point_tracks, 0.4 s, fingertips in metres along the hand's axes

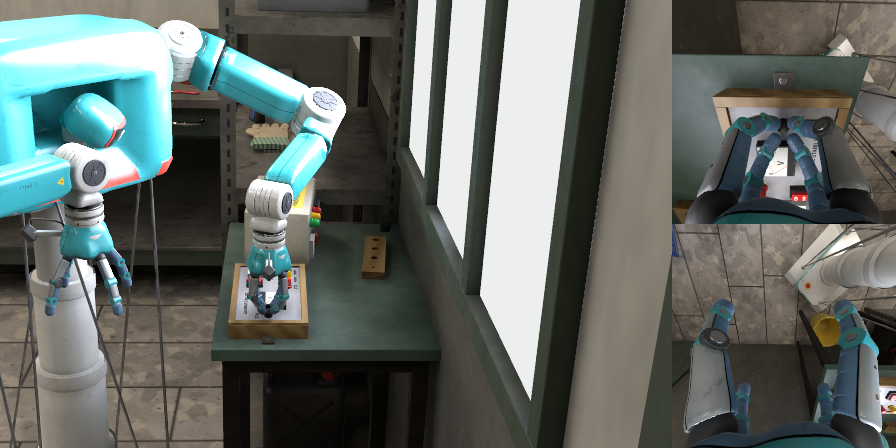R -397 114 1463, -3 93 36, 65 -25 72, 126, tips 0 -73 123, 72 0 123, 0 72 123, -72 0 123. L -129 156 1727, -4 93 35, -65 24 -72, 15, tips 0 14 123, 14 0 123, 0 -14 123, -14 0 123. Base. Camera 815, 3 -93 -35
0: (84.0, 224.0, 1.421)
1: (49.2, 307.8, 1.411)
2: (125.8, 280.0, 1.516)
3 thumb: (0.000, -0.073, 0.123)
4 index: (0.072, 0.000, 0.123)
5 middle: (0.000, 0.072, 0.123)
6 ring: (-0.072, 0.000, 0.123)
10: (267.9, 246.3, 1.684)
11: (260.6, 307.5, 1.714)
12: (273.5, 301.9, 1.739)
13 thumb: (0.000, 0.014, 0.123)
14 index: (0.014, 0.000, 0.123)
15 middle: (0.000, -0.014, 0.123)
16 ring: (-0.014, 0.000, 0.123)
base: (0.000, 0.000, 0.000)

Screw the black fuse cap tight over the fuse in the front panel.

0: (83.9, 223.9, 1.421)
1: (49.1, 307.7, 1.411)
2: (125.8, 280.0, 1.516)
10: (268.3, 242.9, 1.681)
11: (259.1, 305.0, 1.708)
12: (275.7, 297.9, 1.740)
13 thumb: (0.000, 0.022, 0.123)
14 index: (0.022, 0.000, 0.123)
15 middle: (0.000, -0.022, 0.123)
16 ring: (-0.022, 0.000, 0.123)
